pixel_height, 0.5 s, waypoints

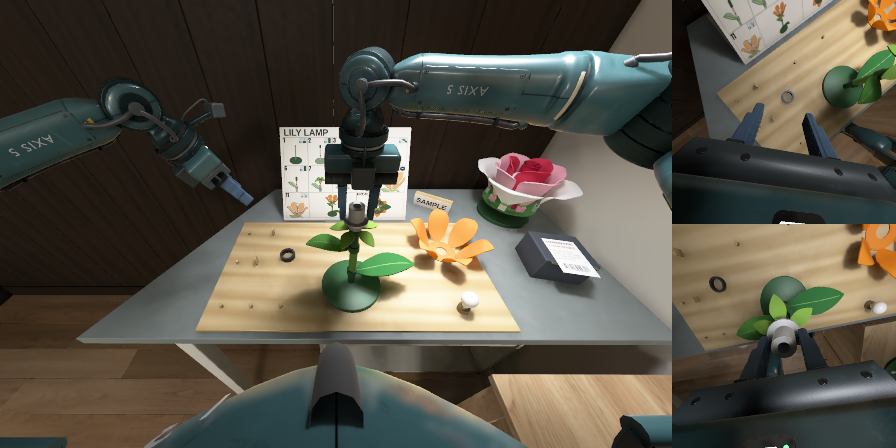R 38 261 323, -1 100 0, 100 1 0, 40. L -205 268 400, 37 88 29, 63 -1 -77, 55. Base. Head 0 42. Camera 514, 0 67 74, 100 0 0

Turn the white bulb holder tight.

R357211253501363500500 L239191246 B500500500
